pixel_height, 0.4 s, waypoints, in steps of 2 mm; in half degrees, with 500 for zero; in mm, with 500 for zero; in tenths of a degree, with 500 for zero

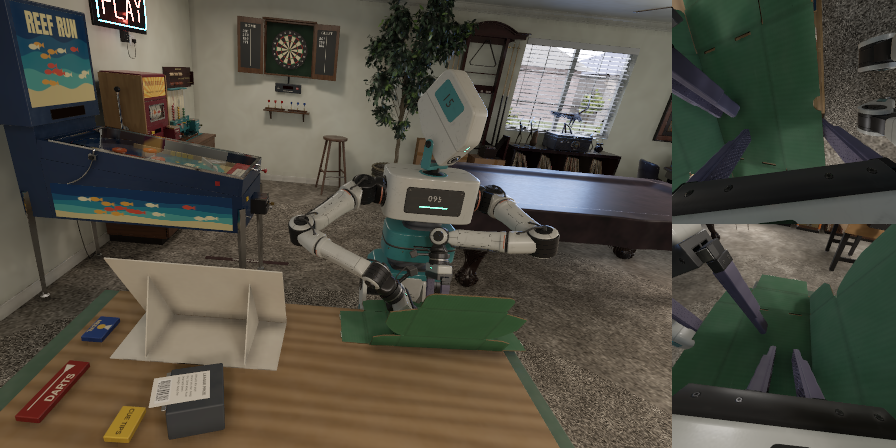R 348 699 913, 73 68 1, 3 -1 -100, 30. L 397 717 1026, 2 91 -41, -3 41 91, 125. Base. Camera 1548, 3 38 92, 100 -9 0

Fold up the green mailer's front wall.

R427332417501500503500 L437306431 B500500500
